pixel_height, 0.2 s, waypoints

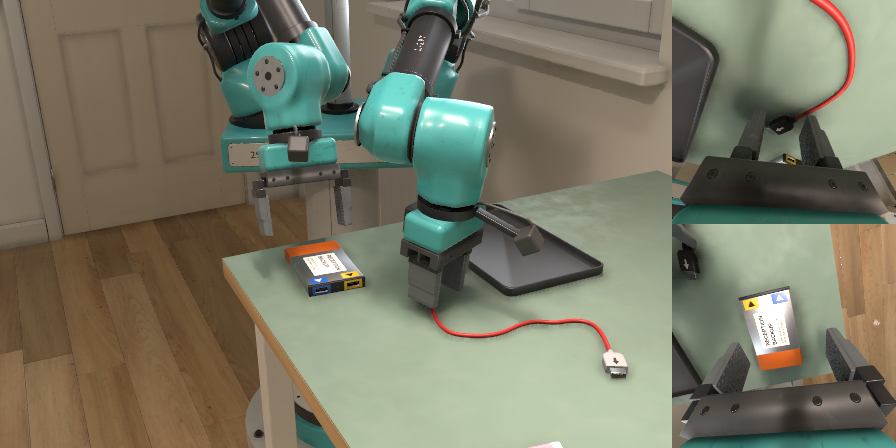R -55 393 947, 8 95 -30, -96 -1 -28, 94. L 104 439 844, -9 99 9, -66 0 -75, 44. Camera 465, -2 39 92, 100 4 0

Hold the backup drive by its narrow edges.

R321234056497497499500 L437284026507500508500
